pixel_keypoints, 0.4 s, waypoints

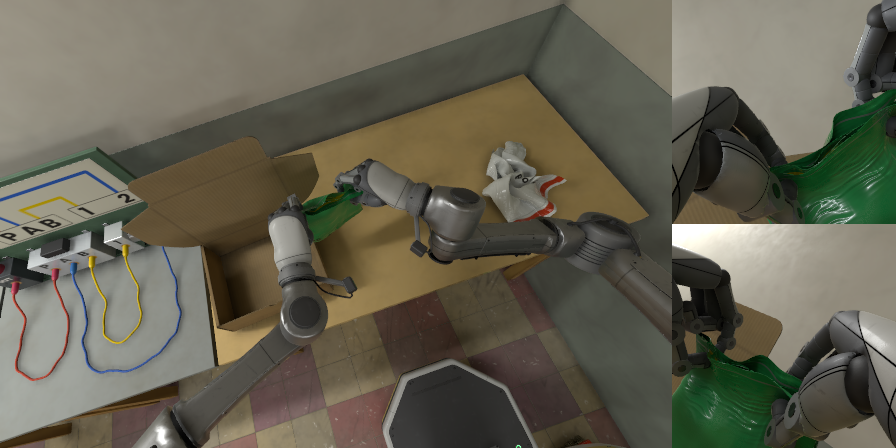R 14 -69 641, -62 3 78, -63 -62 -48, 0, tips 19 44 122, 20 59 124, 7 48 68, -11 47 60. L -77 -31 636, -3 -43 90, 31 85 42, 0, tips 18 -40 122, 20 -56 124, 7 -48 68, -11 -46 60. Base. Camera 1693, -12 -41 -90

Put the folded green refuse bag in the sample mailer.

R464473525438483520431475520t505532482i506470477m500500500r500500500 L373547527t504467483i507530477m500500500r500500500 B500500500
